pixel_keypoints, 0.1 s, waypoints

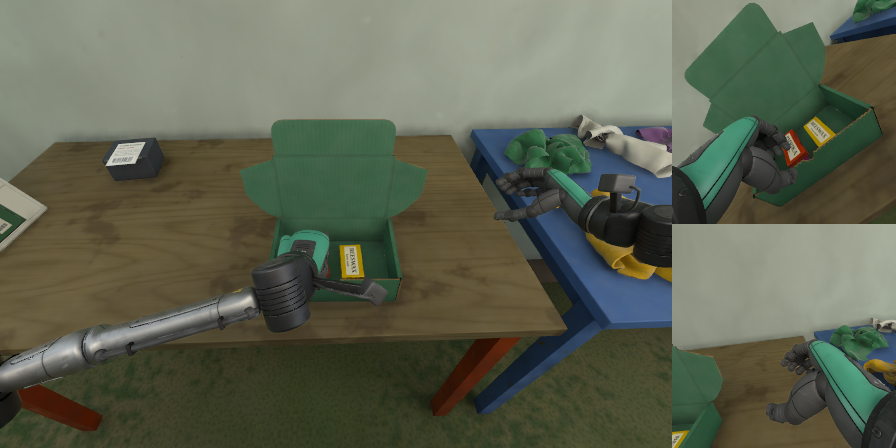R 316 -48 577, -65 16 74, 31 -83 46, 60, tips 15 9 125, 21 85 125, 4 84 125, -12 85 121, -27 87 109. L -31 84 551, 2 50 86, -9 86 -50, 28, tips 15 -25 125, 21 -68 126, 4 -68 126, -13 -69 122, -27 -71 110. Base. Head 0 40. Camera 1334, 0 -71 -71

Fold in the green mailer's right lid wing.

R726430546647462542656423537t500500500i500500500m500500500l500500500 L476535529481593526483561520t500500500i500500500m500500500r500500500l500500500 B500500500 E501500
